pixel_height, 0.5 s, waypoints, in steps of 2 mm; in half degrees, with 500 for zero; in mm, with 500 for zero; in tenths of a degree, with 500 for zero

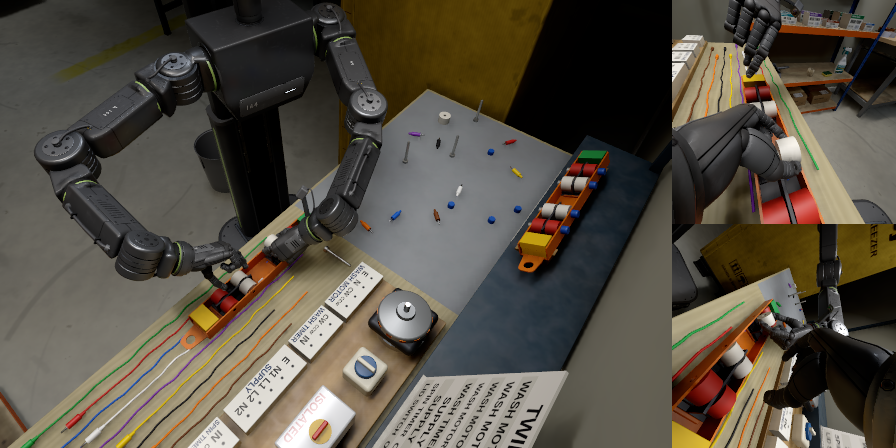R -208 777 463, 44 88 -19, 63 -14 76, 31, tips 13 10 105, 13 69 106, 5 37 62, -8 33 55, -18 32 50. L -144 832 584, -47 72 52, 63 -14 76, 19, tips 13 -17 104, 13 -59 105, 5 -38 53, -8 -36 47, -18 -35 43. Base. Camera 1748, 1 79 61, 100 -1 0

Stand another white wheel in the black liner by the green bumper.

R233274485500500500500t500499500i500500500m500500500r500500499l500500500 L272245450497501496485t501480495i503520494m500500500r500500500l500500500 B500500500
